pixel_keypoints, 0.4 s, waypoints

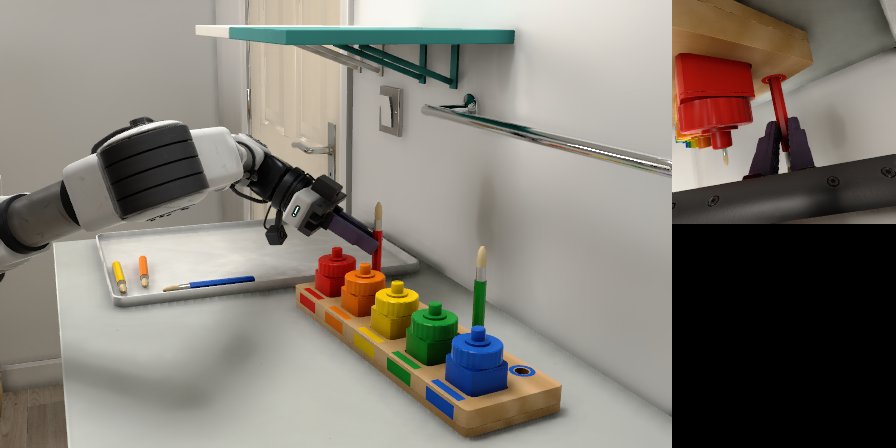R 50 27 1097, 83 54 -14, 31 -23 92, 12. Base. Camera 402, 1 -97 -26

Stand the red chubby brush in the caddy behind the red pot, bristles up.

R465460500530533492538521507 B500500500
